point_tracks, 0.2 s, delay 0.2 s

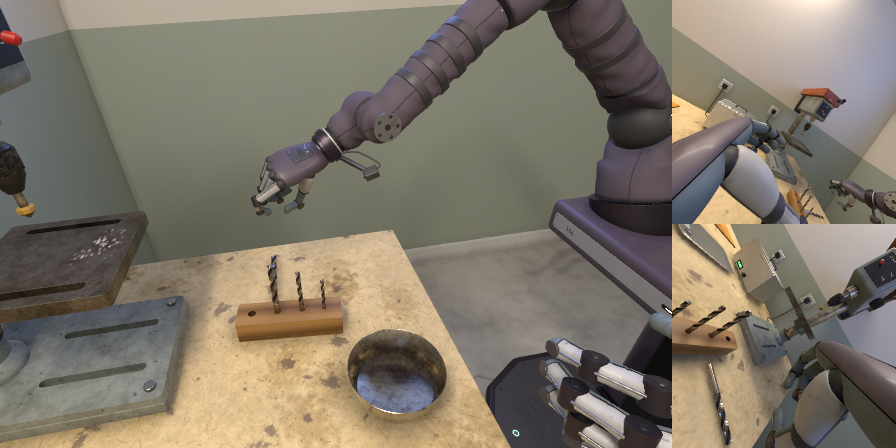R -115 -18 725, -44 68 59, -72 13 -68, 15, tips 15 20 122, 15 64 123, 7 35 79, -9 32 70, -22 32 63. L 208 85 276, -46 -29 84, 88 -6 47, 114, tips 15 24 137, 21 -109 141, 4 -109 141, -13 -110 136, -28 -111 118. Camera 519, -4 -83 -55
0: (298.7, 165.4, 0.654)
1: (282.2, 212.5, 0.737)
2: (267.2, 214.6, 0.713)
3: (0.015, 0.020, 0.122)
4: (0.015, 0.064, 0.123)
5: (0.007, 0.035, 0.079)
6: (-0.009, 0.032, 0.070)
7: (-0.022, 0.032, 0.063)
10: (906.8, 481.9, 0.175)
11: (665.4, 323.4, 0.307)
12: (566.6, 361.0, 0.244)
13: (0.015, 0.024, 0.137)
14: (0.021, -0.109, 0.141)
15: (0.004, -0.109, 0.141)
16: (-0.013, -0.110, 0.136)
17: (-0.028, -0.111, 0.118)

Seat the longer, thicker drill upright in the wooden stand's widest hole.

0: (275.1, 168.5, 0.695)
1: (277.8, 217.8, 0.777)
2: (261.0, 219.6, 0.762)
6: (-0.009, 0.032, 0.069)
10: (906.7, 481.6, 0.175)
11: (665.3, 323.4, 0.307)
12: (566.6, 360.8, 0.244)
